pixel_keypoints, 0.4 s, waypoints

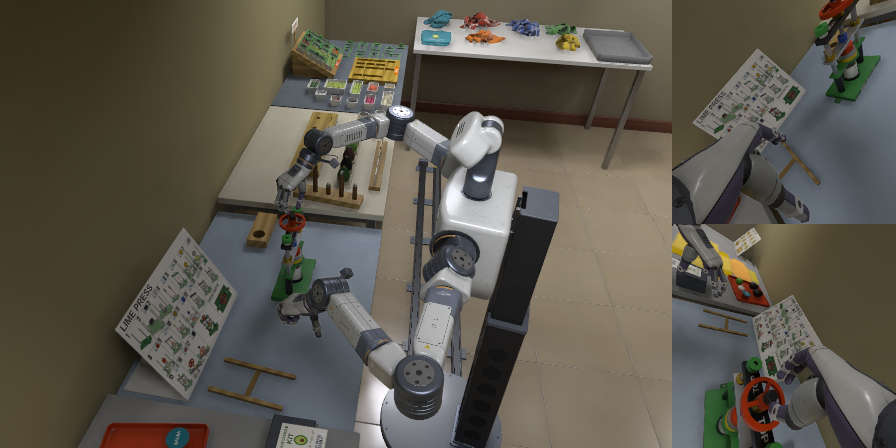R -140 -52 1696, -9 84 53, -74 30 -60, 34, tips 15 22 125, 24 71 125, 6 71 125, -10 42 63, -22 39 57. L -94 269 1447, -2 79 62, 82 36 -44, 96, tips 15 10 124, 24 -100 126, 7 -104 125, -10 -40 66, -22 -39 59. Base. Camera 2088, 2 -79 -62

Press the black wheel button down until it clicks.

R462415510460468497449471498t500500500m500500500r500499503l500500502 L463600500t500500500i500496499m500500500r500500499l500500500 B500500500
